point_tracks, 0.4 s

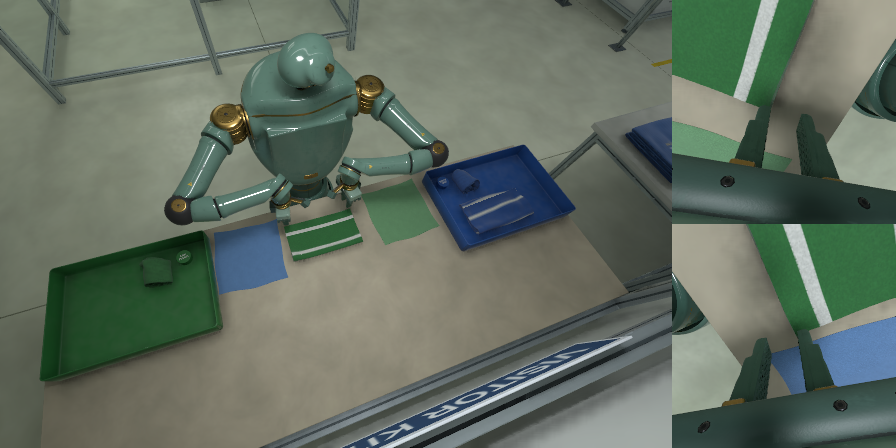R -192 -22 1159, -4 45 89, 12 89 -44, 27. L 42 -90 1203, -5 45 89, -48 -79 38, 27. Base. Camera 1094, 4 -46 -89
0: (281.1, 201.2, 1.052)
1: (284.5, 212.0, 1.170)
2: (285.1, 222.8, 1.149)
10: (348.0, 182.9, 1.097)
11: (342.6, 195.7, 1.212)
12: (348.4, 204.8, 1.194)
base: (0.000, 0.000, 0.000)

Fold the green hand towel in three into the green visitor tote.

0: (280.5, 204.2, 1.044)
1: (286.6, 213.8, 1.163)
2: (283.8, 224.8, 1.143)
10: (350.4, 185.1, 1.091)
11: (342.2, 198.1, 1.204)
12: (350.6, 205.8, 1.192)
